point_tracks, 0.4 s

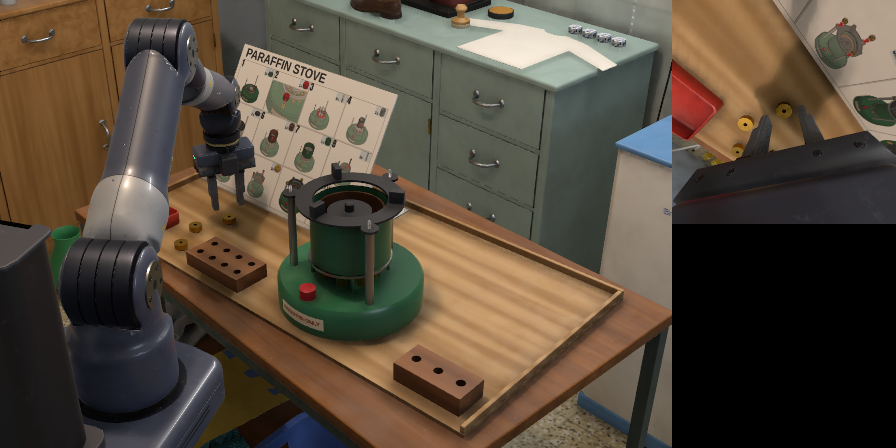R -212 -46 1827, 2 86 51, 93 -20 31, 39. Base. Camera 946, -2 -86 -51
0: (221.7, 144.4, 1.765)
1: (212.1, 202.7, 1.818)
2: (241.3, 196.7, 1.836)
base: (0.000, 0.000, 0.000)

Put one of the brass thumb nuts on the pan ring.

0: (222.1, 144.7, 1.764)
1: (212.5, 203.0, 1.816)
2: (241.7, 197.0, 1.834)
